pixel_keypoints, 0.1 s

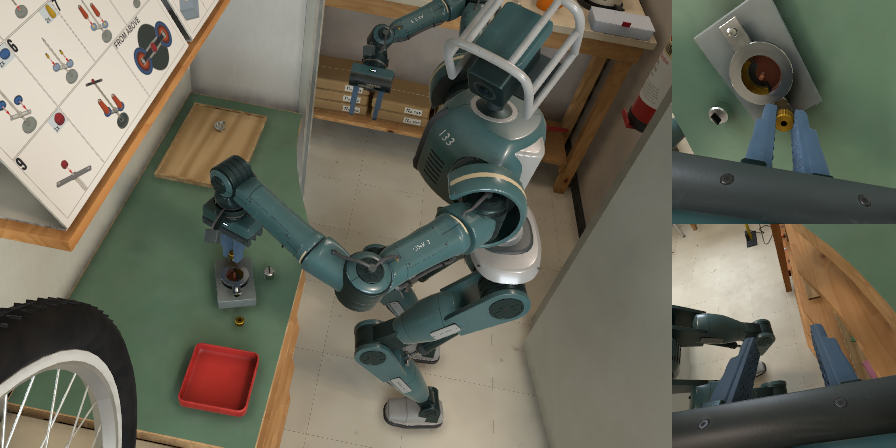R 71 -288 1567, -22 96 -16, -98 -22 4, 50. L -210 59 1237, -11 69 71, -85 -43 29, 16. Base. Camera 1009, 11 -69 -72

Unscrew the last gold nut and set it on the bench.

R536269500539337500513328500 L396476495393535494401541497 B500500500
